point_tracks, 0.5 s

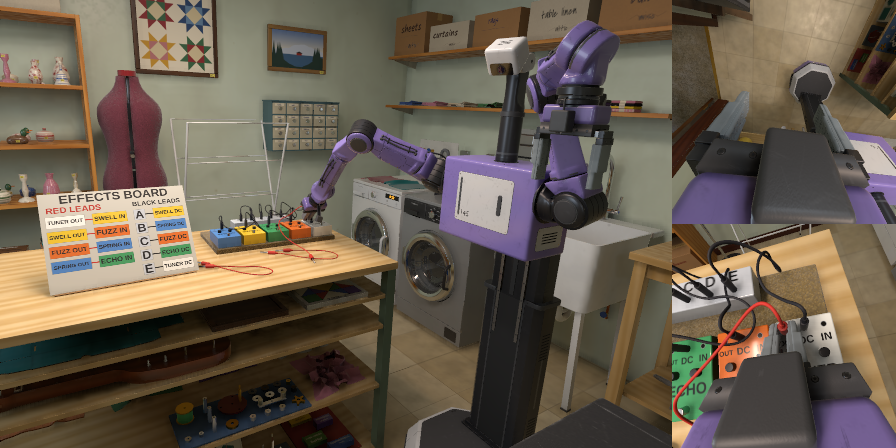R -126 -33 1906, -36 48 80, 88 -9 46, 13. L 404 -83 785, -3 96 26, -50 -24 83, 94. Base. Camera 1413, 3 -96 -26
0: (314.8, 200.8, 1.810)
1: (302.1, 215.6, 1.898)
2: (309.1, 215.0, 1.913)
10: (575.9, 105.9, 0.753)
11: (535.5, 171.3, 0.832)
12: (595.9, 181.5, 0.737)
base: (0.000, 0.000, 0.000)

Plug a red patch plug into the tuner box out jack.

0: (314.3, 199.3, 1.810)
1: (303.6, 214.6, 1.901)
2: (307.9, 214.2, 1.910)
10: (573.8, 104.8, 0.756)
11: (534.0, 170.1, 0.835)
12: (593.8, 179.9, 0.740)
